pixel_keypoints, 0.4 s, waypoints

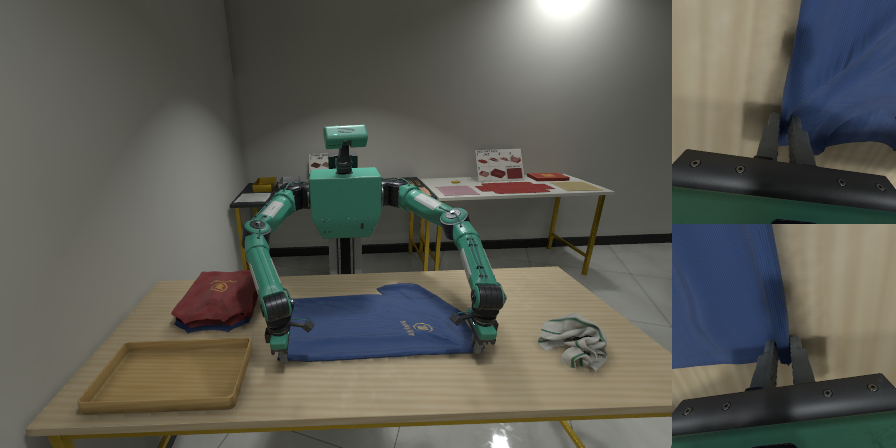R -163 416 1123, 4 87 50, 2 50 -87, 16. L 442 389 1127, 3 87 50, -3 -50 87, 12. Base. Camera 797, -3 -94 -35

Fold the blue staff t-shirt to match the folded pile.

R443655498448687502447705494 L644640498636673503641690493 B500500500
